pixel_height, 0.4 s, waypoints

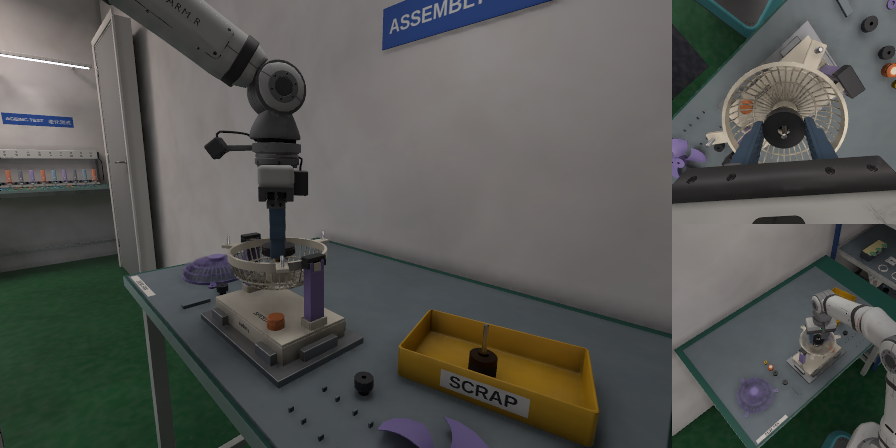R -88 130 492, -1 100 -1, -14 1 99, 49. Base. Camera 275, 0 19 98, 100 -1 0

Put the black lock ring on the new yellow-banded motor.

R278245144500500499490
